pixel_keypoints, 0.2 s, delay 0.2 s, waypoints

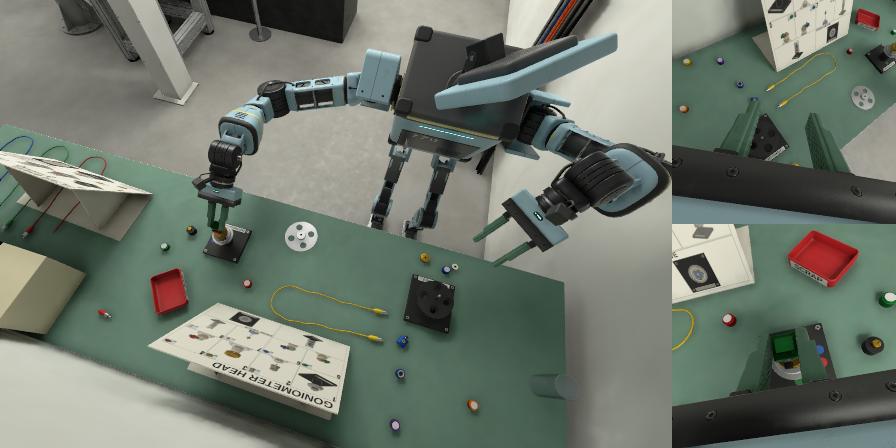R -354 1 934, -24 92 31, -95 -28 10, 25. L 306 51 631, -64 60 48, -47 -80 38, 48. Base. Camera 986, 3 -43 -90

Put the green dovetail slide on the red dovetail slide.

R384442499385502499374498498 L708481501 B500500500
